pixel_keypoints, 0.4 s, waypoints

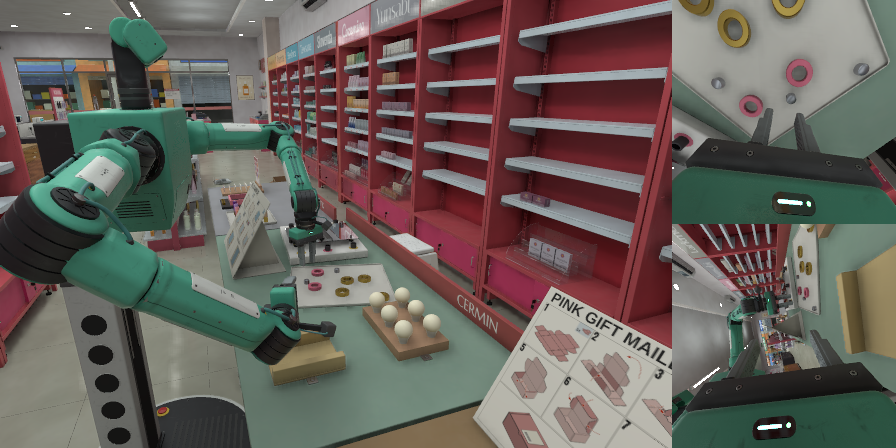R -98 167 913, 4 -15 99, 5 99 15, 74. L -97 124 1375, 2 95 32, -73 23 -64, 32. Base. Camera 618, -2 -95 -30

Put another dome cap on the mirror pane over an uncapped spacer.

R447639501454579501457638501 L468525499464577499475571499 B500500500
